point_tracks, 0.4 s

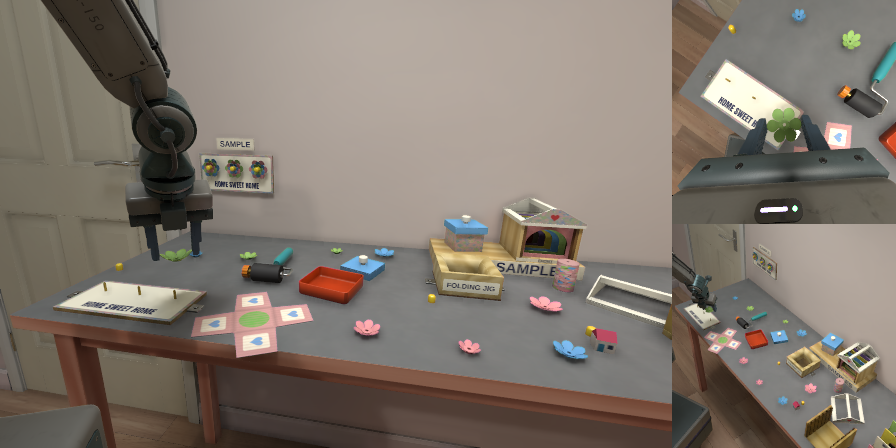R -268 42 550, -22 78 59, 88 -11 47, 50. Base. Camera 294, 2 -96 -26
0: (169.0, 187.7, 0.479)
1: (151.1, 251.1, 0.534)
2: (197.1, 245.0, 0.566)
base: (0.000, 0.000, 0.000)

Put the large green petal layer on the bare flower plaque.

0: (141.1, 194.1, 0.503)
1: (117.4, 256.8, 0.543)
2: (162.3, 247.4, 0.591)
